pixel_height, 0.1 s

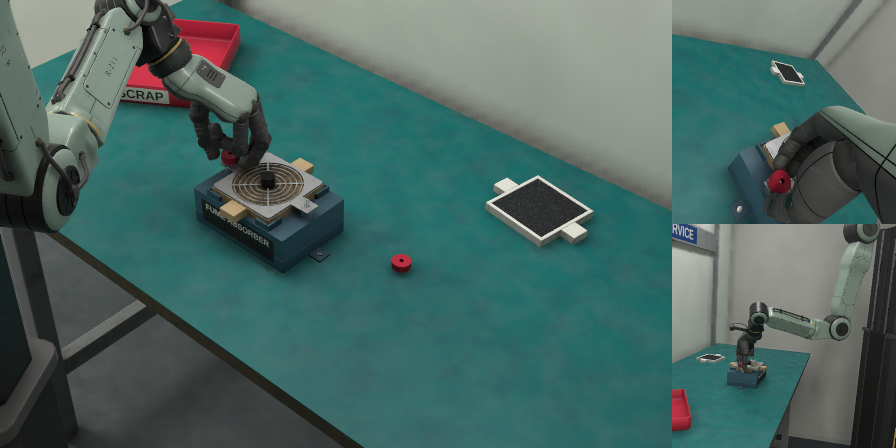R -149 893 1265, 0 100 1, 98 0 -22, 32, tips 20 31 149, 30 82 150, 8 82 150, -13 49 80. Base. Camera 992, 1 63 78, 100 -1 0

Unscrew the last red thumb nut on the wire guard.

R229150099498534501501t500500500i500500500m500500500r500500500 B500500500
